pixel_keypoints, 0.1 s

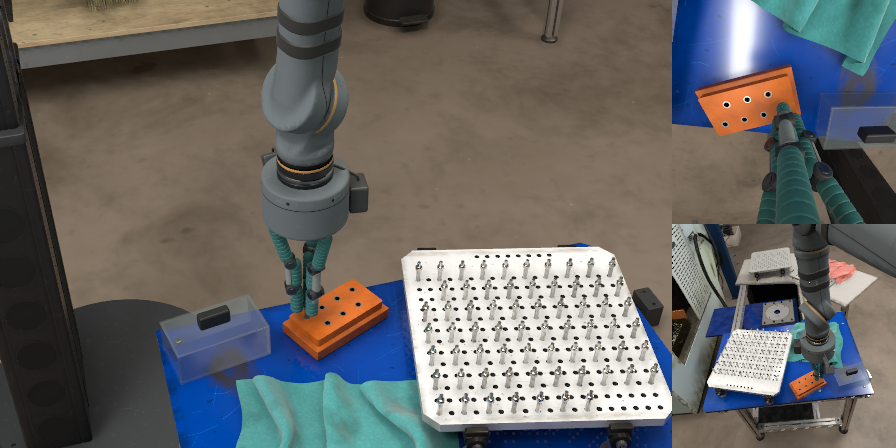R -37 97 1232, -1 78 63, -33 59 -74, 7. Base. Camera 900, 1 -78 -62

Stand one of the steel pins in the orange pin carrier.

R469508503472611501466627505 B500500500
